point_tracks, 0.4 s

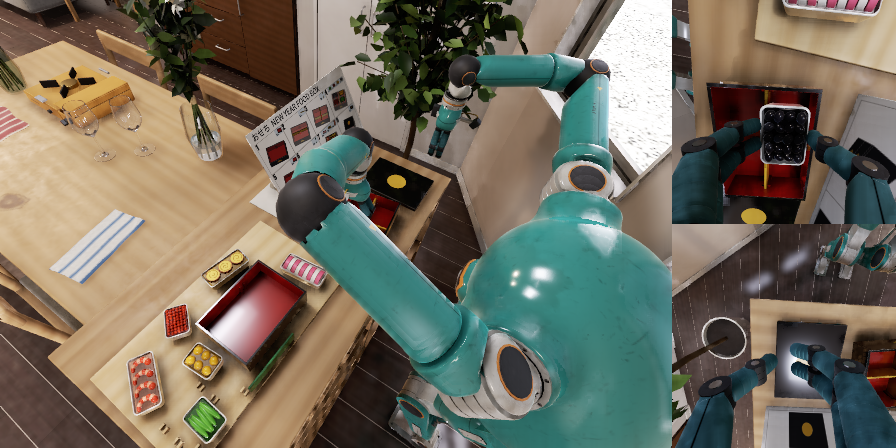R 297 -219 984, -4 62 79, -44 70 -57, 13, tips 0 -16 145, 12 15 147, -12 15 147. L 34 -20 880, -3 61 79, -91 -35 23, 47, tips 0 32 145, 12 -32 147, -12 -32 147. Base. Camera 777, 4 -61 -79
0: (448.7, 112.5, 0.890)
1: (437.6, 145.1, 0.994)
2: (434.6, 151.6, 0.975)
3: (0.000, -0.016, 0.145)
4: (0.012, 0.015, 0.147)
5: (-0.012, 0.015, 0.147)
10: (351.1, 183.0, 0.785)
11: (336.3, 210.8, 0.888)
12: (359.8, 219.7, 0.872)
13: (0.000, 0.032, 0.145)
14: (0.012, -0.032, 0.147)
15: (-0.012, -0.032, 0.147)
base: (0.000, 0.000, 0.000)

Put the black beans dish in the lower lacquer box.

0: (448.5, 112.7, 0.890)
1: (437.5, 145.2, 0.994)
2: (434.5, 151.7, 0.975)
10: (351.3, 186.0, 0.790)
11: (338.8, 213.9, 0.891)
12: (356.6, 221.0, 0.880)
13: (0.000, 0.022, 0.143)
14: (0.012, -0.024, 0.145)
15: (-0.012, -0.024, 0.145)
